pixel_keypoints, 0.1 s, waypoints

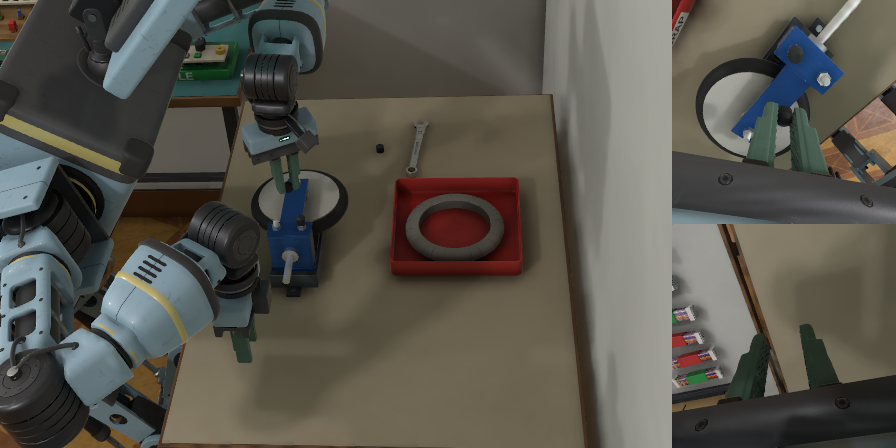R -126 169 1572, 8 75 66, 10 -67 74, 30. L -79 -67 1824, 9 74 66, -92 31 -23, 13. Base. Camera 1322, -9 -75 -66

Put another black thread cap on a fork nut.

R398587500407697500413658500 L426373484429465485441460483 B500500500
